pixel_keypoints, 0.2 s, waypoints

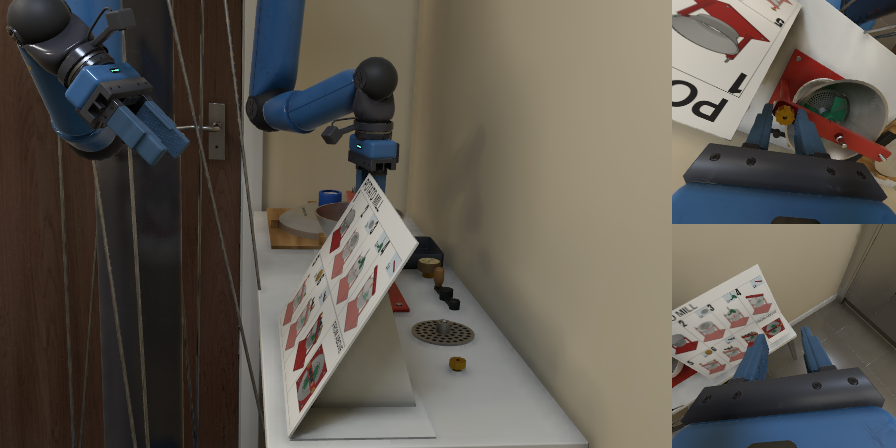R -208 -93 998, 71 71 -6, -31 23 -92, 47. L 59 -32 1455, -4 97 26, -40 -25 88, 32. Base. Camera 537, 4 -97 -26

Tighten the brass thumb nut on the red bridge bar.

R262282500 L535371500521467495543475505 B500500500
